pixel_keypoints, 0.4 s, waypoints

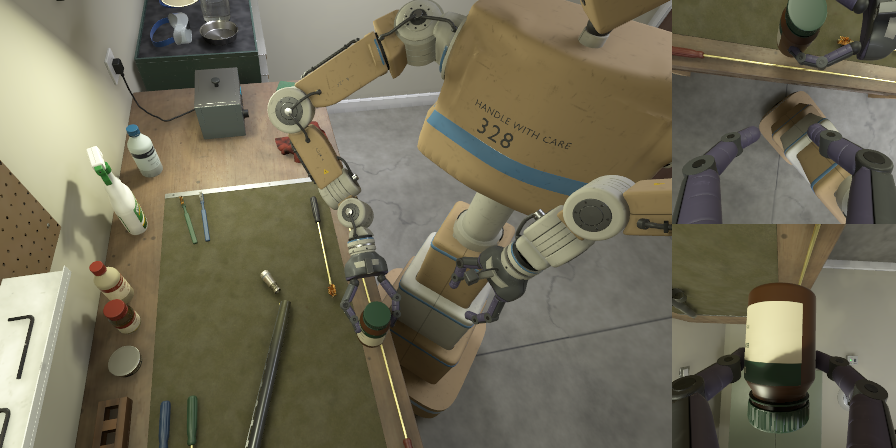R 83 207 812, 17 97 -19, 98 -14 15, 55, tips 0 -39 145, 0 32 146. L 240 140 732, -30 52 80, -33 -84 43, 46, tips 0 31 146, 0 -31 147. Camera 918, 5 -58 -81

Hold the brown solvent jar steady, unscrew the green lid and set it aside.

R562568489569657491594644495t500532491i500455481 L649575478619593493623647473i500499500
